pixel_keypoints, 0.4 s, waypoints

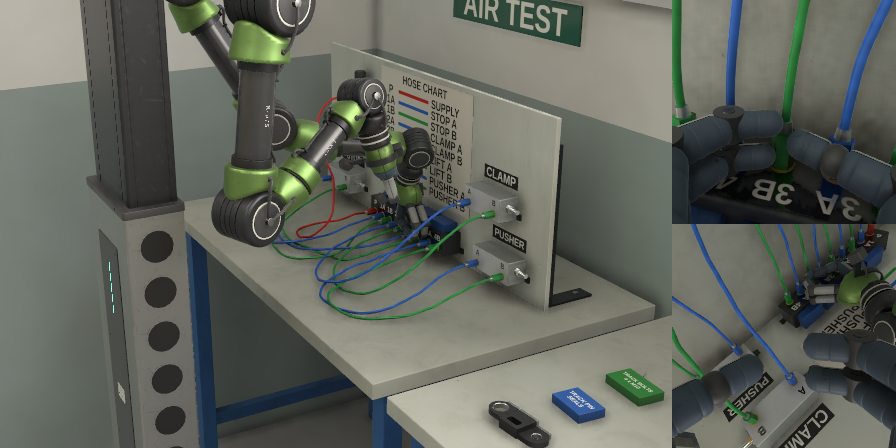R 116 -80 2098, 24 48 84, -19 -83 53, 24, tips 0 -21 129, 12 20 130, -12 20 130. L 184 37 2419, 12 98 17, -42 -10 90, 4, tips 0 11 129, 12 -9 131, -12 -12 131. Base. Camera 1776, -1 -94 -35

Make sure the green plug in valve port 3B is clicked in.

R543395500557452501552431499t500499500i500501500m500500500 L574446502577518500581518503t500489493i500509495m500508496 B500500500
